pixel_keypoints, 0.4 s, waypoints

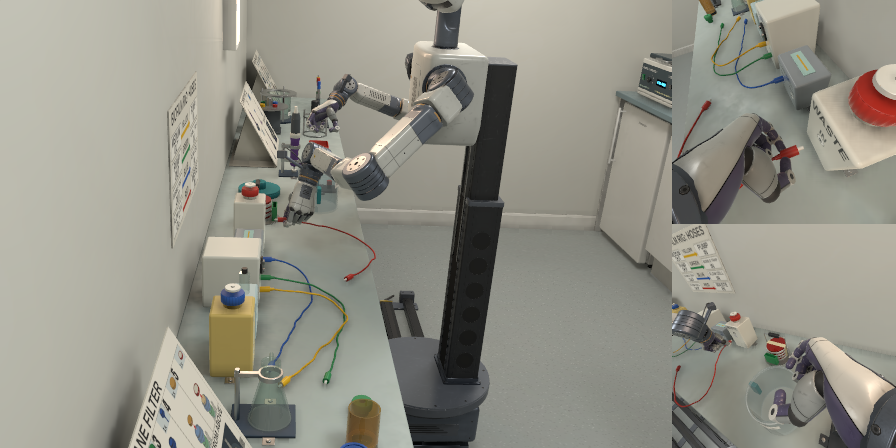R -41 -310 2474, 12 92 -38, -97 4 -23, 21, tips 17 22 106, 17 72 108, 6 43 74, -10 40 66, -22 39 60. L -153 -2 2159, -45 73 52, -5 -60 80, 3, tips 18 -34 106, 18 -57 108, 7 -46 62, -10 -44 55, -23 -42 50. Base. Camera 870, 6 -93 -37

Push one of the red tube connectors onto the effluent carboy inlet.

R483319500495364500480364499t499500500i500500500m500500500r500500500l500500500 L459451499442494497442498501t501489494i503513492m500501501r500501501l501500501 B500500500
